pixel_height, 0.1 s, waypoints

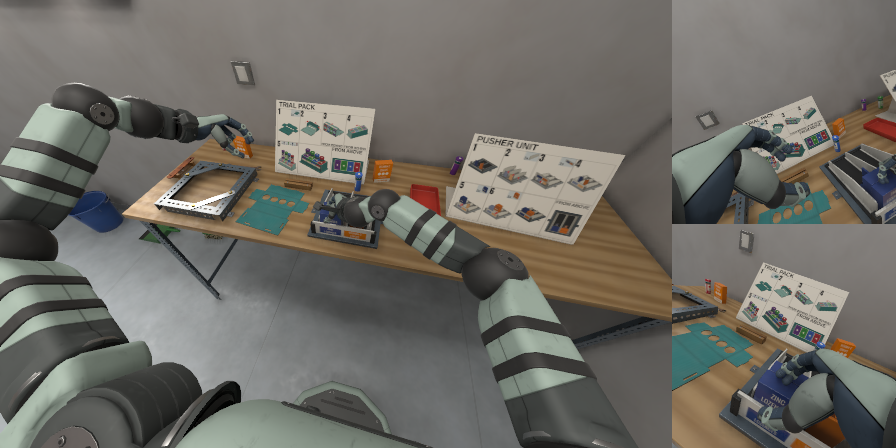R -24 510 488, -49 85 17, 21 -7 97, 40, tips 13 13 105, 20 65 106, 6 65 105, -8 34 56. L -231 298 518, 57 82 8, -17 21 -96, 39, tips 12 -14 105, 20 -65 105, 5 -66 105, -8 -34 55. Base. Camera 637, 0 75 66, 100 0 0

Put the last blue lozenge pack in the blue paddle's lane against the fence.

R327213123500501500501t500500500i500500500m500500501r500500500 L243146338499500500499t500500500i500501500m500499500r500500500 B500500500
